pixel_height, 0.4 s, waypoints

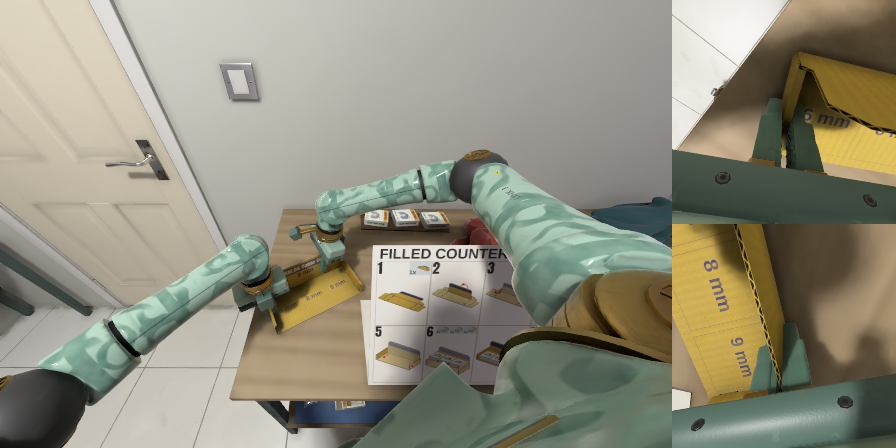R -39 521 401, -16 99 -7, -47 -2 88, 1. L -166 538 280, 1 100 0, 88 -1 47, 6. Base. Head -33 42. Camera 561, 0 66 75, 100 0 0

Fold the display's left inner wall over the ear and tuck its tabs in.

R321265041500500501499 L270310013500500500501 B500500500
